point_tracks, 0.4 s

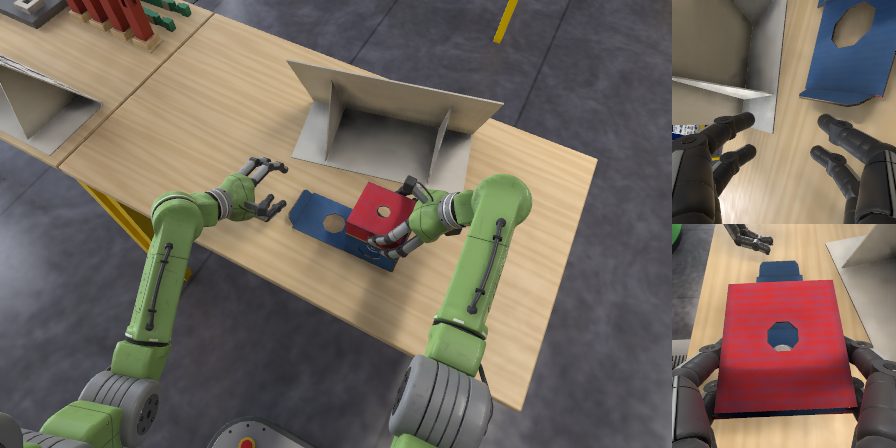R 110 -3 838, -54 12 83, 47 -78 41, 98, tips 18 -58 148, 18 56 147, -18 56 147, -18 -57 147. L -131 -86 924, 57 -30 77, -9 90 42, 61, tips 18 40 146, 18 -37 147, -18 -37 146, -18 37 147. Base. Camera 851, 1 -46 -89
0: (435.8, 213.3, 0.738)
1: (378.2, 245.7, 0.814)
2: (402.9, 198.9, 0.862)
3: (0.018, -0.058, 0.148)
4: (0.018, 0.056, 0.147)
5: (-0.018, 0.056, 0.147)
6: (-0.018, -0.057, 0.147)
10: (233.2, 197.8, 0.832)
11: (274.1, 200.8, 0.942)
12: (275.2, 165.7, 0.907)
13: (0.018, 0.040, 0.146)
14: (0.018, -0.037, 0.147)
15: (-0.018, -0.037, 0.146)
16: (-0.018, 0.037, 0.147)
base: (0.000, 0.000, 0.000)

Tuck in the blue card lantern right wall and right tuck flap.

0: (440.2, 203.2, 0.707)
1: (381.6, 234.6, 0.786)
2: (403.9, 192.6, 0.828)
3: (0.018, -0.048, 0.149)
4: (0.018, 0.035, 0.148)
5: (-0.018, 0.035, 0.148)
6: (-0.018, -0.034, 0.147)
10: (234.1, 199.8, 0.838)
11: (274.9, 202.4, 0.947)
12: (275.4, 167.8, 0.914)
13: (0.018, 0.038, 0.146)
14: (0.018, -0.038, 0.146)
16: (-0.018, 0.038, 0.147)
